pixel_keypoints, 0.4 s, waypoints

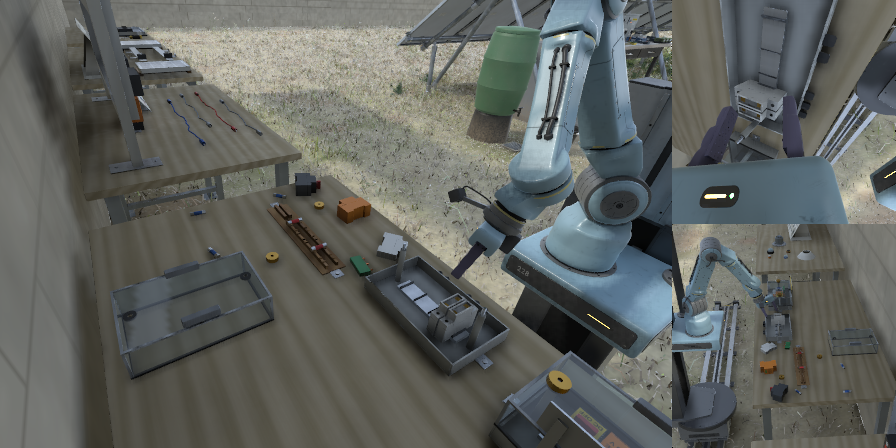R 243 69 672, -46 76 45, 51 -19 84, 56. Base. Camera 524, 5 -83 -56

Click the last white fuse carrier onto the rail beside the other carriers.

R625465692578522702583497684 B500500500
